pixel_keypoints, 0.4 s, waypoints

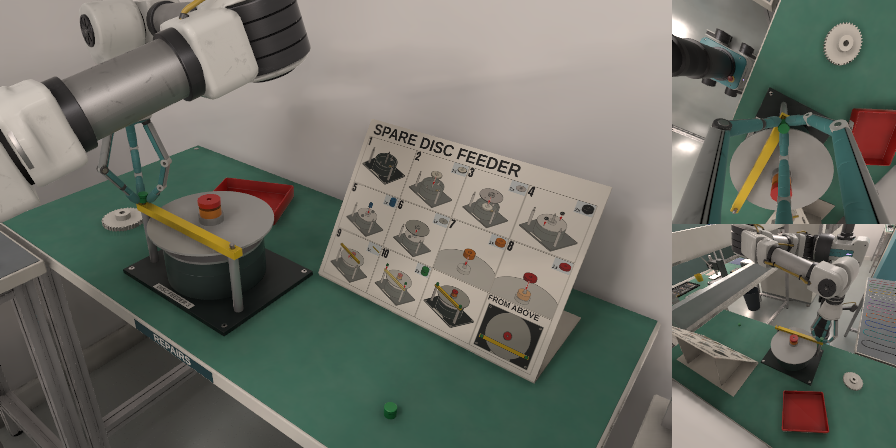R -346 -50 1019, -1 86 51, 66 -38 65, 11, tips 0 -11 197, 9 4 198, -12 7 198. Base. Camera 627, 0 -86 -51

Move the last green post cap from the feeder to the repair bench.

R294358497295458493317447501t500520492i469488485m531480484 B499500500
